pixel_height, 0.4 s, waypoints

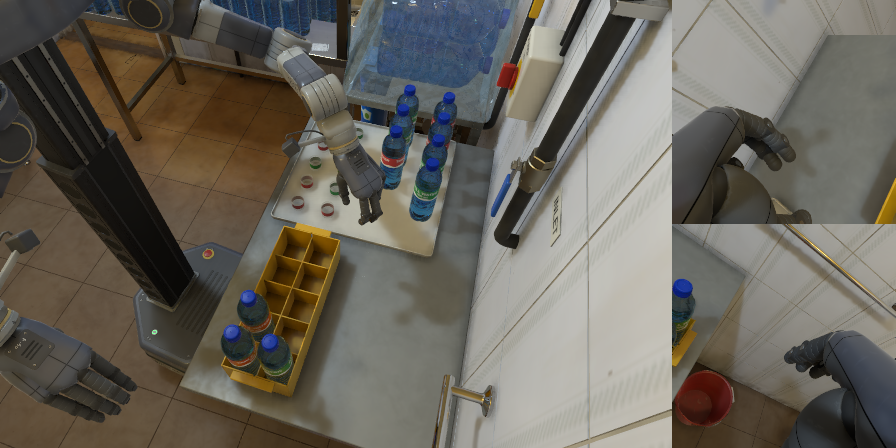R -346 638 181, 0 100 0, 92 0 -40, 96, tips 15 -12 123, 21 106 124, 4 106 125, -13 107 122, -28 104 102. L 36 747 544, 0 100 0, -65 0 76, 43, tips 15 -18 124, 24 -75 125, 6 -76 125, -10 -41 66, -21 -39 59. Base. Camera 995, -1 83 56, 100 1 0

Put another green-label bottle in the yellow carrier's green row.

R092371358500500500500 L404172249500472500501t500500500i500500500r500500499l500500500 B500500500
